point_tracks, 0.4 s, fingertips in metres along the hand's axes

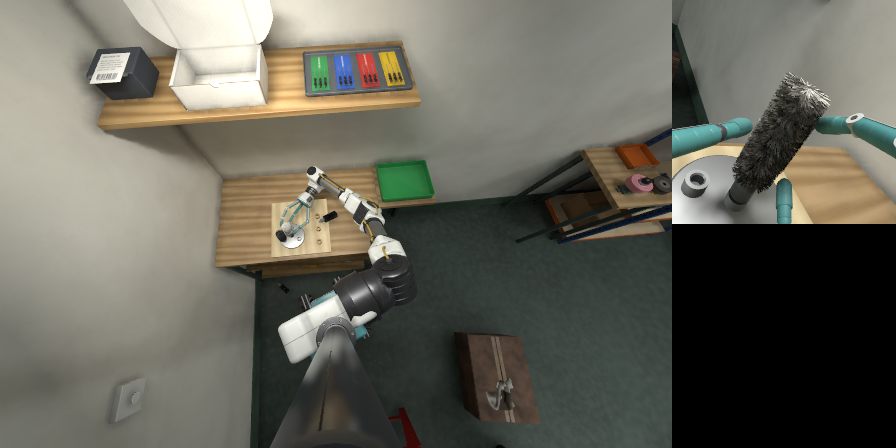R -244 19 1127, -53 84 -13, -84 -50 19, 66, tips 0 -39 199, 34 19 200, -34 20 199. Base. Camera 1981, 0 -36 -93
0: (299.7, 207.0, 1.142)
1: (293.4, 231.1, 1.119)
2: (279.8, 222.5, 1.135)
3 thumb: (0.000, -0.039, 0.199)
4 index: (0.034, 0.019, 0.200)
5 middle: (-0.034, 0.020, 0.199)
base: (0.000, 0.000, 0.000)

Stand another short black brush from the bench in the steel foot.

0: (310.6, 199.7, 1.146)
1: (305.7, 224.3, 1.133)
2: (290.3, 214.7, 1.140)
3 thumb: (0.000, -0.043, 0.199)
4 index: (0.037, 0.021, 0.200)
5 middle: (-0.038, 0.022, 0.199)
